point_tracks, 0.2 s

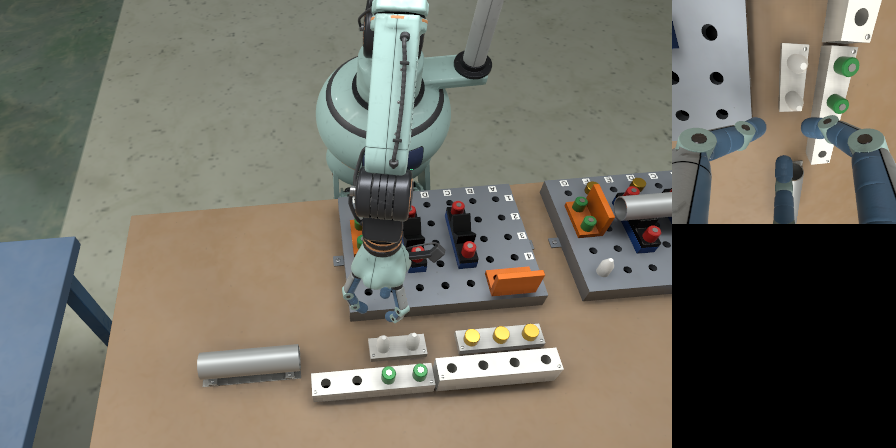R 75 139 928, 3 72 69, -39 65 -66, 39, tips 0 -27 146, 23 13 146, -24 14 146. Base. Camera 961, -3 -59 -81
0: (380.5, 256.0, 0.845)
1: (384.3, 290.8, 0.948)
2: (372.8, 316.2, 0.909)
3: (0.000, -0.027, 0.146)
4: (0.023, 0.013, 0.146)
5: (-0.024, 0.014, 0.146)
base: (0.000, 0.000, 0.000)

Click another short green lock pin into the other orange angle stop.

0: (393.2, 284.0, 0.833)
1: (390.8, 321.8, 0.930)
2: (379.4, 346.9, 0.887)
3: (0.000, -0.028, 0.146)
